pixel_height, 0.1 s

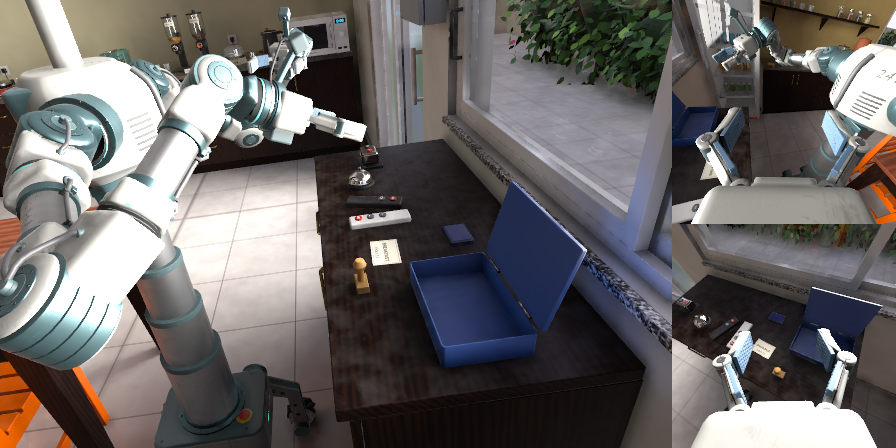R -13 213 679, 75 47 46, 52 2 -86, 80. L -165 169 1019, -20 7 -98, -98 -9 19, 96. Camera 582, -6 50 86, 99 12 0

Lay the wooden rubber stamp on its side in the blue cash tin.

R353153316501502497500 L271067413500500500500
